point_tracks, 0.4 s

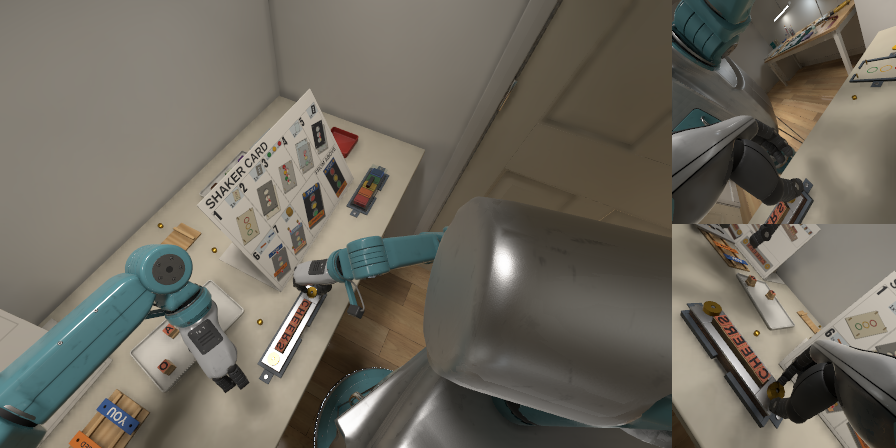R -56 156 709, -4 54 84, -97 -22 10, 9, tips 12 30 124, 17 64 126, 7 44 70. L -192 247 528, -4 59 81, -69 -60 41, 34, tips 15 -22 124, 24 -71 125, 6 -71 125. Base. Camera 1528, 4 -54 -84
0: (309.7, 268.1, 0.608)
1: (317.2, 291.1, 0.707)
2: (305.3, 288.1, 0.710)
3: (0.012, 0.030, 0.124)
4: (0.017, 0.064, 0.126)
5: (0.007, 0.044, 0.070)
10: (203.7, 346.8, 0.431)
11: (216.9, 352.8, 0.539)
12: (233.5, 377.2, 0.517)
13: (0.015, -0.022, 0.124)
14: (0.024, -0.071, 0.125)
15: (0.006, -0.071, 0.125)
base: (0.000, 0.000, 0.000)

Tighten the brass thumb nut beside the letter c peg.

0: (309.6, 268.4, 0.607)
1: (318.6, 291.8, 0.706)
2: (303.7, 288.0, 0.710)
3: (0.012, 0.025, 0.124)
4: (0.018, 0.069, 0.126)
5: (0.007, 0.044, 0.071)
10: (203.6, 346.9, 0.431)
11: (216.8, 352.9, 0.539)
12: (233.5, 377.3, 0.517)
15: (0.006, -0.072, 0.125)
